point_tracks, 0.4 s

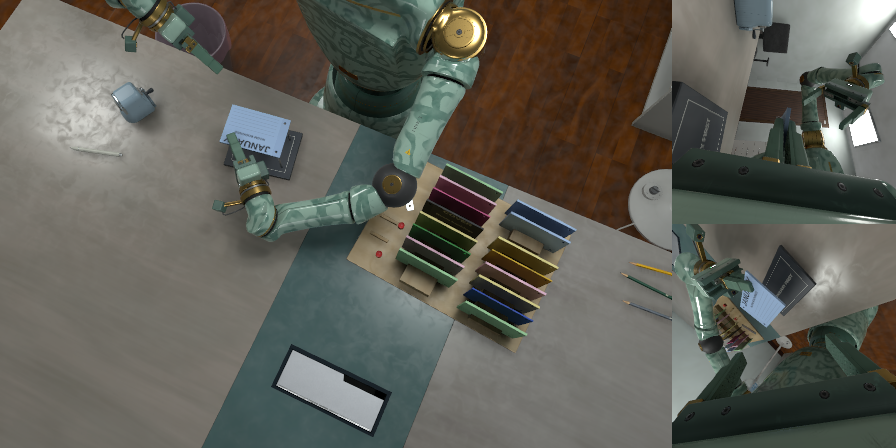R -275 -354 1147, 59 46 66, -44 -50 74, 110. L -235 -191 1212, -40 -89 22, 11 -28 -95, 4. Base. Camera 1991, -2 -26 -96
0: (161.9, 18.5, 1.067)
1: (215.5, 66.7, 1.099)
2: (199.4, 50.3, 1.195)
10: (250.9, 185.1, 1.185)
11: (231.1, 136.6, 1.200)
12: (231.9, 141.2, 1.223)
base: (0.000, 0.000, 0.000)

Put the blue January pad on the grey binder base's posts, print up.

0: (162.2, 18.4, 1.067)
1: (215.8, 66.6, 1.098)
2: (199.7, 50.2, 1.195)
10: (250.8, 185.7, 1.190)
11: (231.0, 137.9, 1.207)
12: (231.6, 141.7, 1.226)
